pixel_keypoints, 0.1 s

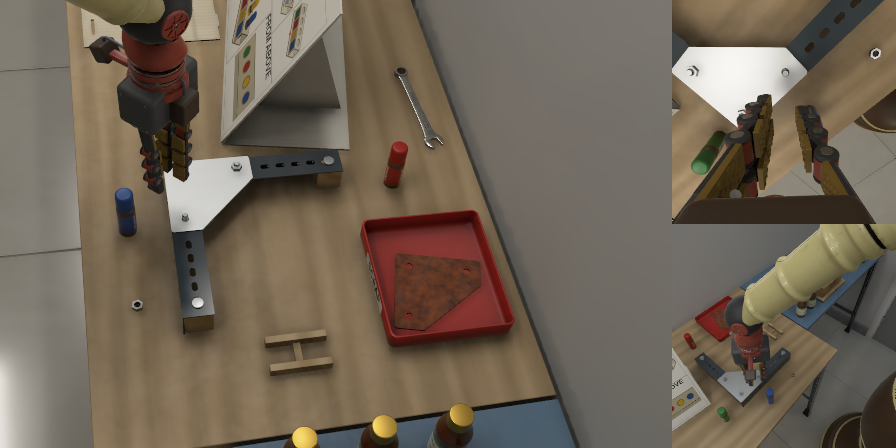R -220 -68 1224, -10 59 80, -51 67 -55, 23. Camera 1079, 11 -59 -80

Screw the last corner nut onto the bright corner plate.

R312367475325444478310481476
